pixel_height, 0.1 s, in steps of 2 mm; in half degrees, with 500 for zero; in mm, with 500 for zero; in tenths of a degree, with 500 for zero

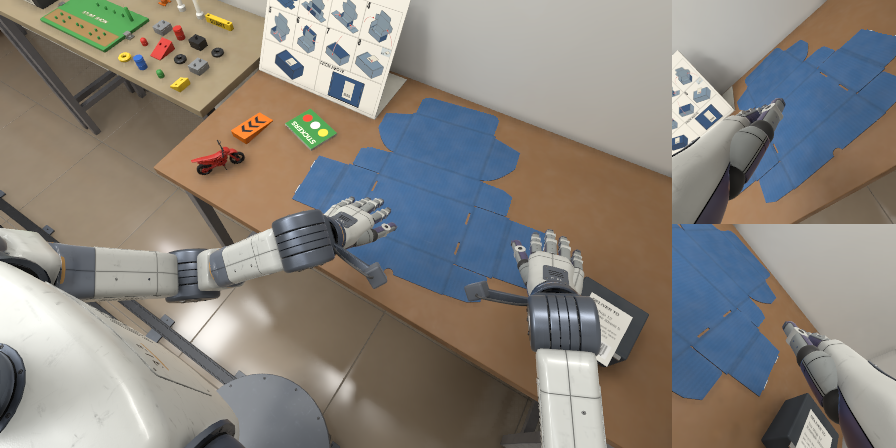R 307 660 243, 17 98 5, 38 -11 92, 28, tips 56 104 74, 26 140 101, 5 154 102, -17 145 98, -39 121 88. L 6 644 316, 0 100 0, -55 0 -84, 29, tips 55 -104 75, 27 -141 100, 5 -153 102, -17 -143 101, -40 -121 88. Base. Camera 1588, -4 86 50, 100 5 0

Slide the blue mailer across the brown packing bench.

R513278458497494504501t500500500i501502497m500500500r500500500l500502497 L355250472500500500499i500498497m500501501r500497496l500498498 B500500500
